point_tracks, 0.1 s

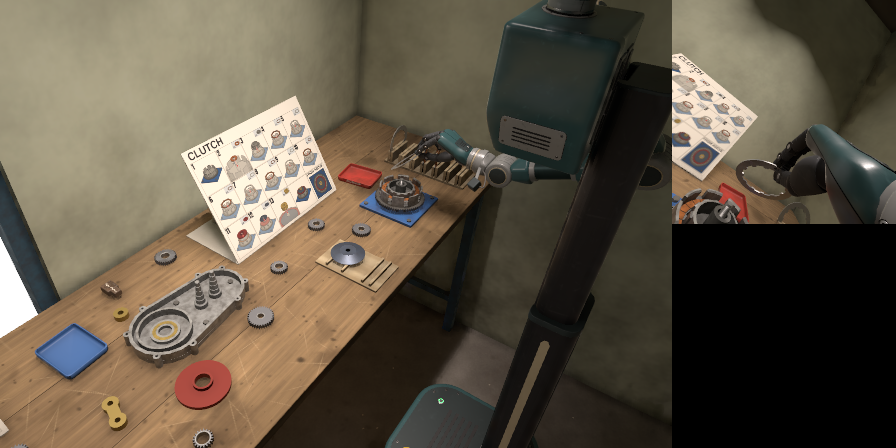R 234 -195 1397, -68 10 72, -45 -84 -30, 0, tips 15 40 125, 23 52 126, 7 52 126, -10 43 56, -22 42 51. Base. Camera 861, 2 -79 -61
0: (458.2, 141.9, 1.310)
1: (422.0, 154.7, 1.400)
2: (419.1, 148.2, 1.394)
3: (0.015, 0.040, 0.125)
4: (0.023, 0.052, 0.126)
5: (0.007, 0.052, 0.126)
6: (-0.010, 0.043, 0.056)
7: (-0.022, 0.042, 0.051)
base: (0.000, 0.000, 0.000)

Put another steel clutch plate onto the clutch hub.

0: (461.0, 153.7, 1.318)
1: (421.4, 159.7, 1.400)
2: (419.6, 153.1, 1.391)
3: (0.017, 0.055, 0.119)
4: (0.022, 0.044, 0.123)
5: (0.006, 0.044, 0.122)
7: (-0.021, 0.042, 0.051)
